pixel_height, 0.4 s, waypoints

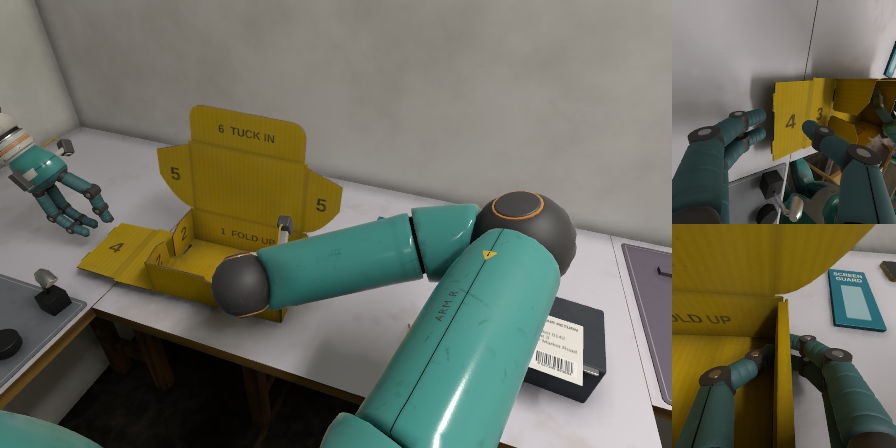R -46 507 524, 22 61 76, 97 -7 -22, 3, tips 0 -15 143, 12 6 147, -12 4 143. L -409 471 594, 55 84 -7, 81 -55 -19, 40, tips 0 29 145, 12 -28 146, -12 -28 146. Base. Camera 537, 1 62 78, 100 -2 0

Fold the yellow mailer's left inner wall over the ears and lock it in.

R304269021504500498497t500521490i500479489m500488494 L098224055499501500501t500500500i500500500m500500500 B500500500
